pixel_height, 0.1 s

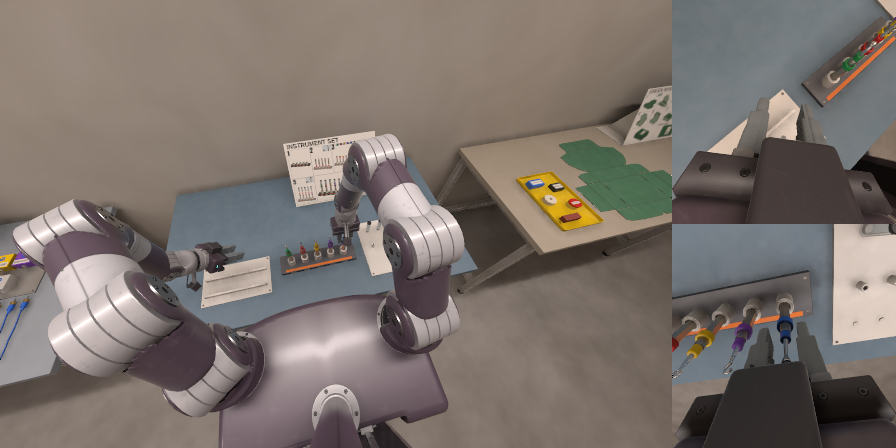R 31 755 423, 0 100 -1, 97 1 23, 30. L -349 711 340, 41 74 54, 80 -1 -60, 34. Base. Camera 890, 0 84 54, 100 0 0

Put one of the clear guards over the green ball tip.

R343234156 L235251179 B500500500
